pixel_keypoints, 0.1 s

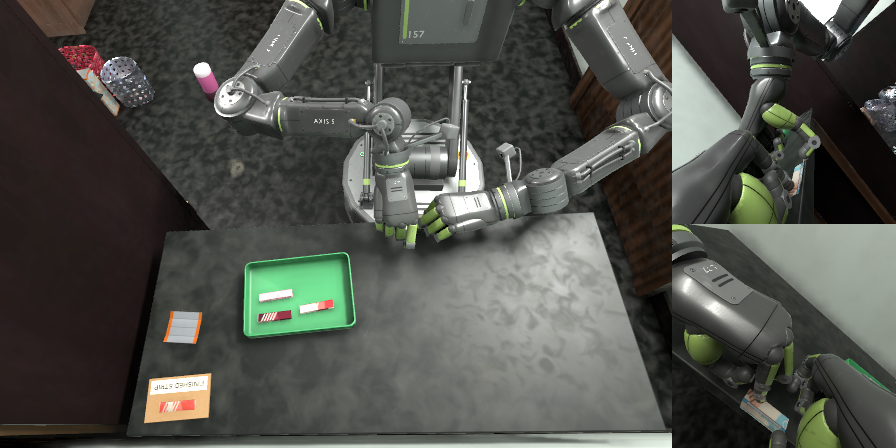R 131 8 797, 10 48 87, 8 87 -49, 28, tips 16 17 106, 16 77 108, 6 44 74, -10 40 66, -21 39 60. L 170 5 792, -52 46 72, 84 13 53, 0, tips 21 -44 80, 17 -51 125, 6 -43 74, -10 -40 67, -22 -39 60. Base. Camera 1512, -9 -44 -89

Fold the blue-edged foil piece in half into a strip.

R568458494563493493567522497t500500500i500500500m500500500l500500500 L631458507589504507582503507t500499500i500500499m500500500r500500500l500500500
